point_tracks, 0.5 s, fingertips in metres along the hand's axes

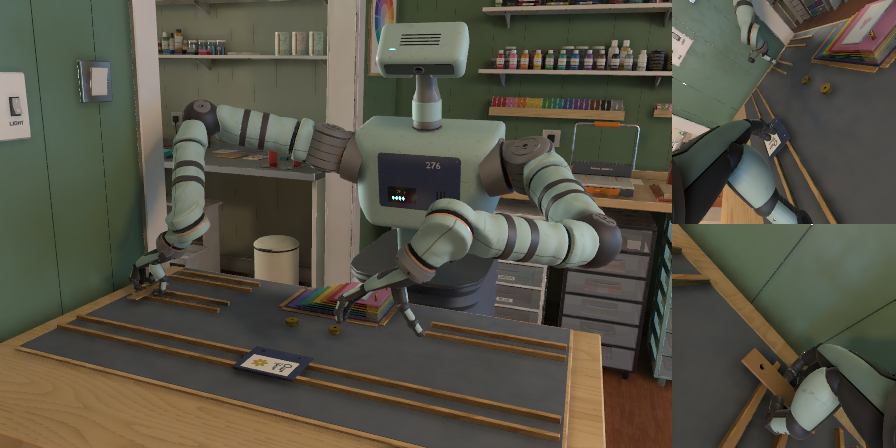R -411 154 1310, -5 96 26, -92 -14 35, 11, tips 15 23 90, 15 55 92, 5 37 55. L 69 167 955, -6 98 17, 92 12 -36, 81, tips 13 26 94, 18 -104 95, 3 -105 96. Base. Camera 1267, 2 -97 -24
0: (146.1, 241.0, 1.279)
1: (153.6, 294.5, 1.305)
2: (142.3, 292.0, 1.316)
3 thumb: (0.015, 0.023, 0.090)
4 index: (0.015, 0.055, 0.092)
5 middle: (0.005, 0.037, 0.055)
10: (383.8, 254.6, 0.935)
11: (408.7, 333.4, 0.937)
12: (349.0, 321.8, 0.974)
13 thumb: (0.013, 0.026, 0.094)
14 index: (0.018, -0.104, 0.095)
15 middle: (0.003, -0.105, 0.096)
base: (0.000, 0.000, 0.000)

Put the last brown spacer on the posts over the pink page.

0: (158.5, 221.6, 1.264)
1: (163.8, 275.7, 1.291)
2: (156.3, 274.1, 1.299)
3 thumb: (0.015, 0.025, 0.089)
4 index: (0.015, 0.052, 0.090)
10: (383.7, 254.5, 0.935)
11: (408.5, 333.4, 0.937)
12: (348.8, 321.7, 0.974)
